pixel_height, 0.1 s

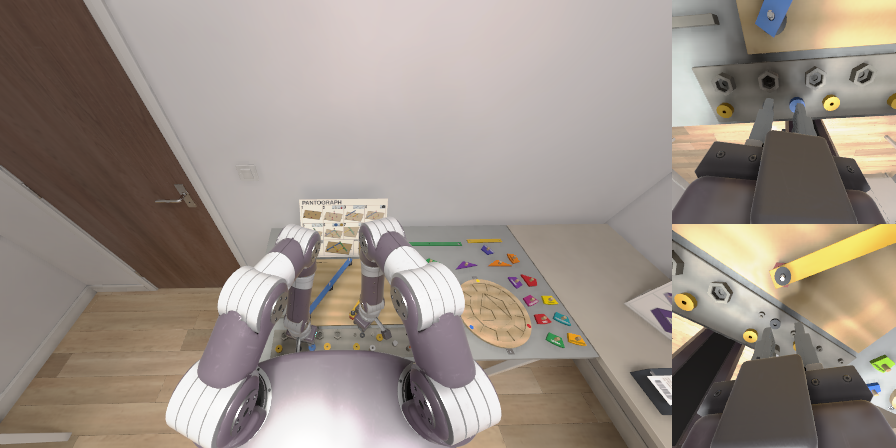R 111 893 292, 0 100 1, 70 -1 72, 30. L -113 906 241, 1 100 1, 97 -1 -23, 30. Base. Camera 956, 0 74 67, 100 0 0

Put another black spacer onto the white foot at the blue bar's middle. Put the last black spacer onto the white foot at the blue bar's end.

R362330044500490500500 L297344041500485501500 B500500500
